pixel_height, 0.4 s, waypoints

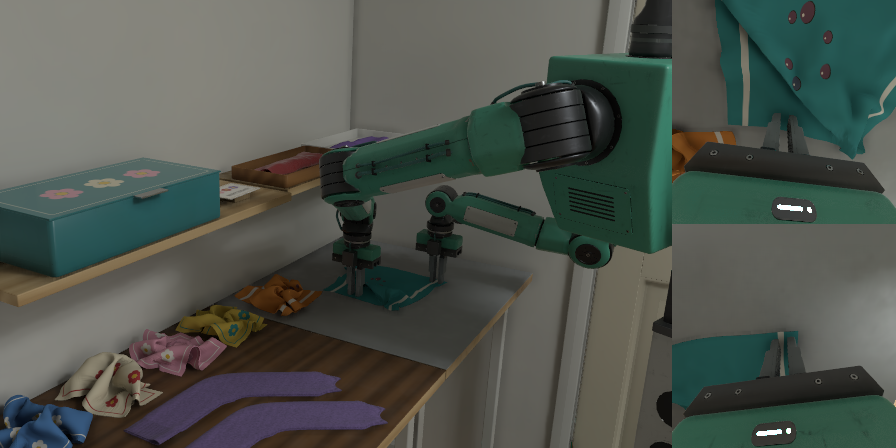R 282 676 1731, 1 100 0, 87 0 -50, 11. L 66 676 1634, 0 100 0, 87 0 -50, 11. Base. Camera 689, 1 30 96, 100 -3 0

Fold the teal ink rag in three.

R444276012500500500500 L354289013500500500500 B500500500
